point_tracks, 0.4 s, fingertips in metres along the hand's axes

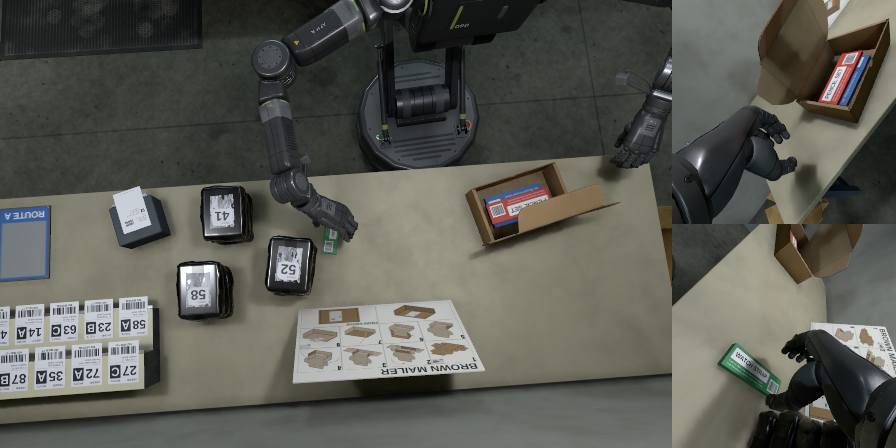R -8 5 1279, -3 48 88, 99 12 -3, 70, tips 15 4 124, 21 89 126, 4 89 126, -13 90 122, -28 91 108. L 724 -186 1225, 6 26 96, 29 -93 24, 30, tips 15 -25 124, 21 -69 125, 4 -70 125, -13 -70 122, -27 -71 109. Base. Camera 1339, 0 -15 -99
0: (333.2, 201.9, 1.174)
1: (315.3, 222.8, 1.281)
2: (348.5, 226.9, 1.278)
3 thumb: (0.015, 0.004, 0.124)
4 index: (0.021, 0.089, 0.126)
5 middle: (0.004, 0.089, 0.126)
6 ring: (-0.013, 0.090, 0.122)
7 little: (-0.028, 0.091, 0.108)
10: (642.7, 129.7, 1.109)
11: (617.9, 142.1, 1.230)
12: (615.0, 159.5, 1.219)
13 thumb: (0.015, -0.025, 0.124)
14 index: (0.021, -0.069, 0.125)
15 middle: (0.004, -0.070, 0.125)
16 ring: (-0.013, -0.070, 0.122)
17 little: (-0.027, -0.071, 0.109)
base: (0.000, 0.000, 0.000)

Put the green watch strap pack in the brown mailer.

0: (331.8, 201.9, 1.175)
1: (314.1, 223.2, 1.281)
2: (347.4, 226.9, 1.279)
3 thumb: (0.015, 0.005, 0.125)
4 index: (0.021, 0.089, 0.125)
6 ring: (-0.013, 0.089, 0.122)
7 little: (-0.027, 0.091, 0.109)
10: (642.8, 129.8, 1.109)
11: (618.0, 142.2, 1.231)
12: (615.1, 159.5, 1.219)
13 thumb: (0.015, -0.024, 0.124)
17 little: (-0.027, -0.072, 0.109)
